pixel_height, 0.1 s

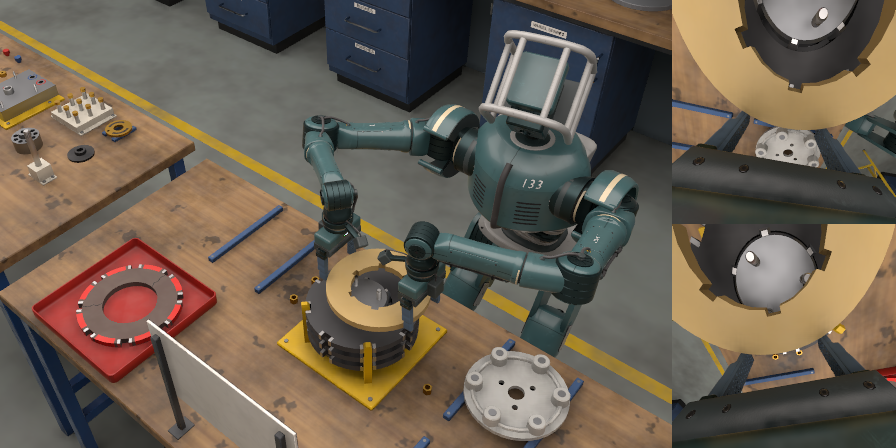R -35 1276 1255, -2 100 2, -65 0 -76, 90. L 148 1277 1102, 4 100 -2, 64 -1 77, 90. Base. Camera 1490, -2 68 74, 100 3 0

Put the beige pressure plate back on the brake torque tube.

R329260205499502497499 L403305205501501505499 B500500500
